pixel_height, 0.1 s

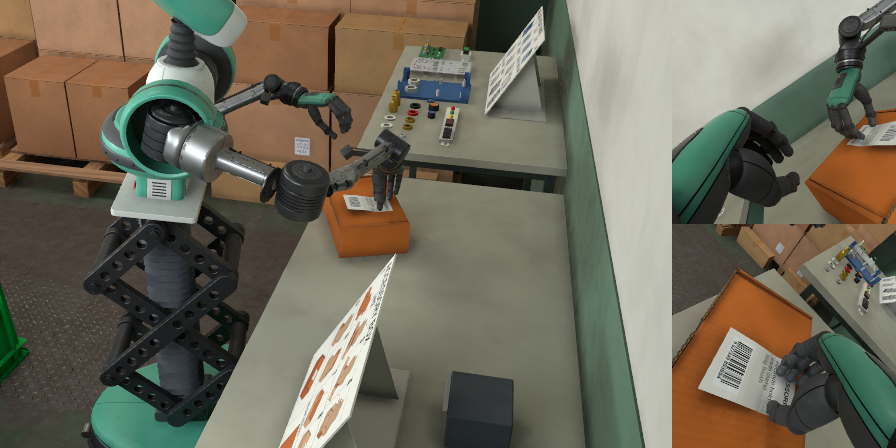R 122 894 1699, 0 100 0, 0 0 100, 31, tips 15 24 124, 21 70 125, 4 70 125, -12 70 121, -27 73 109. L 19 794 1896, 53 77 -35, -70 63 32, 19, tips 15 -30 124, 21 -64 125, 4 -64 125, -12 -64 122, -27 -66 110. Base. Camera 993, 1 49 87, 100 -2 0

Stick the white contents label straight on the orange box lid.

R378204087498500502486t501513497i500494498m500497499r500500500l500500500 L345120208511475511501t500500500i500500500m500500500r500500500l500500500 B500500500
